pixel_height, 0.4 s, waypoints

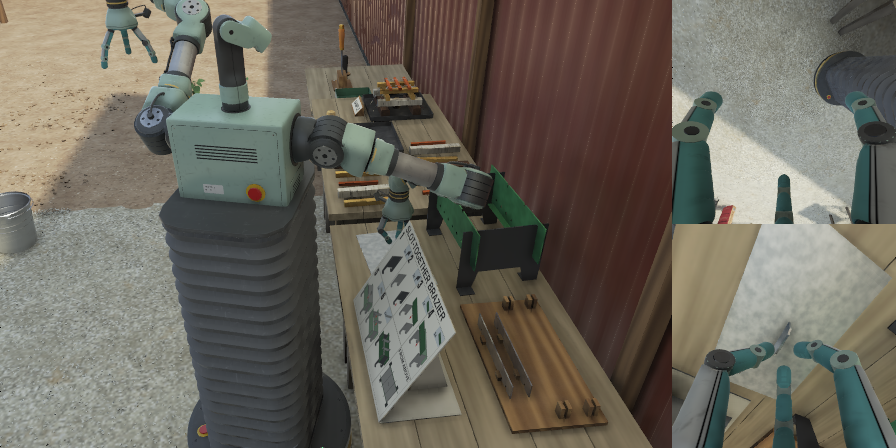R 172 1011 1444, 0 100 0, 98 0 19, 26, tips 0 -21 146, 18 11 146, -18 10 146. L -639 522 1728, 0 100 0, 98 0 -19, 142, tips 0 82 147, 71 -41 147, -71 -41 147. Base. Camera 1075, -1 55 83, 100 2 0

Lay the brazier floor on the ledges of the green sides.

R396241051500500500501t500499500i499501500m500501500 L128057553 B500500500
